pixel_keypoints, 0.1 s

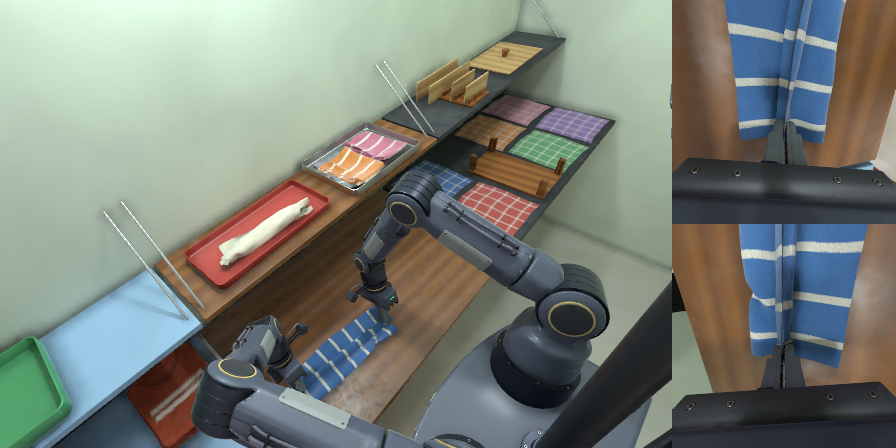R 145 284 1125, 23 85 47, -64 -23 73, 3. L -96 433 1000, 33 78 53, 62 25 -75, 2. Base. Camera 1013, -10 -72 -69

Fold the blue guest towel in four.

R540593500551642495542634505 L445701500467745494459733505 B500500500
